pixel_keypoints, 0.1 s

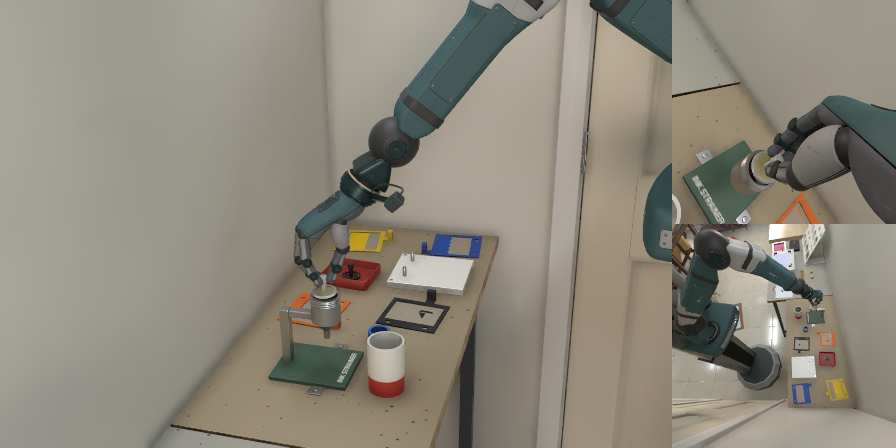R -18 81 1285, 4 92 39, -100 5 -2, 3, tips 15 37 124, 24 56 125, 6 55 125. Camera 743, -4 -92 -39

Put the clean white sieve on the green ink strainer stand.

R484472501494578501481579501t500507498i499495498m500496498
